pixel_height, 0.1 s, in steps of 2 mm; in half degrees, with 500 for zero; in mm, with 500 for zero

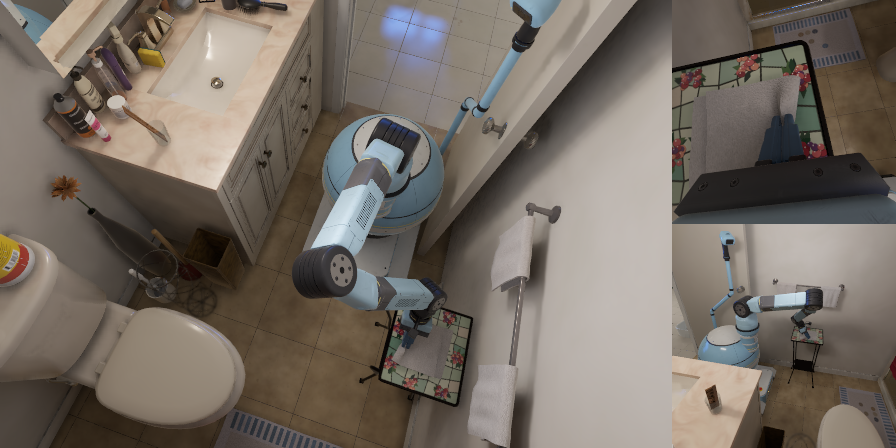R 307 1316 137, -17 82 -54, -95 0 31, 5. Camera 1959, 5 92 40, 100 -5 0

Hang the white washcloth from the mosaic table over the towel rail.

R407342329500500500495
